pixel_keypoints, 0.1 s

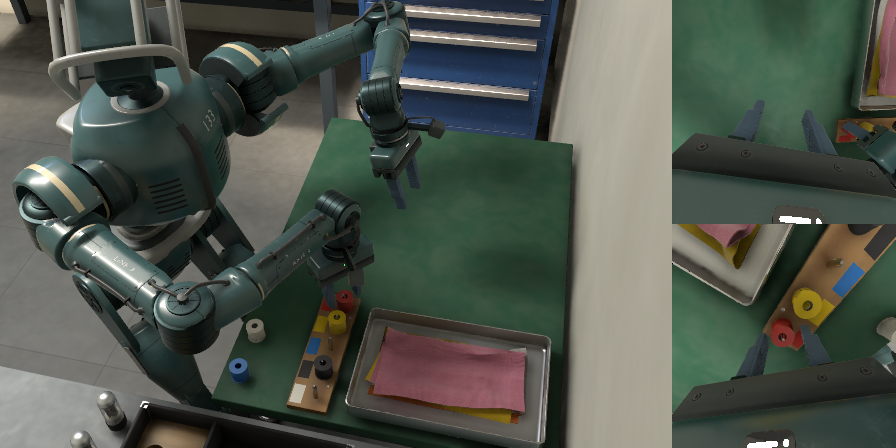R 14 129 1331, 6 71 70, -85 40 -34, 46. L 136 -60 1362, 28 77 58, -48 63 -61, 54. Base. Camera 1076, -6 -71 -70

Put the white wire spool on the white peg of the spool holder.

R501527490519583491488607491 L555372500 B500500500
